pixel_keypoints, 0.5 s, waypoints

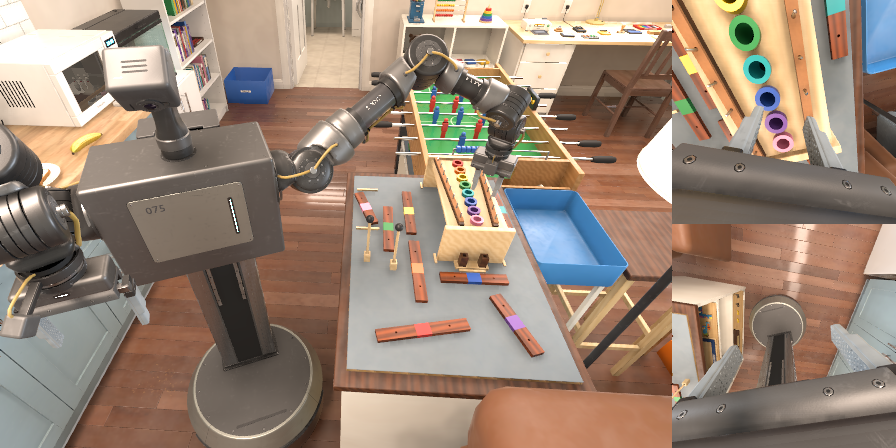R -356 155 552, 0 74 67, -95 22 -24, 110. L 447 -106 1098, 0 73 69, 84 37 -39, 50. Base. Camera 866, 0 -74 -67

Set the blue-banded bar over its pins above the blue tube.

R225574500311633500217670500 L648431428644495422628472443 B500500500
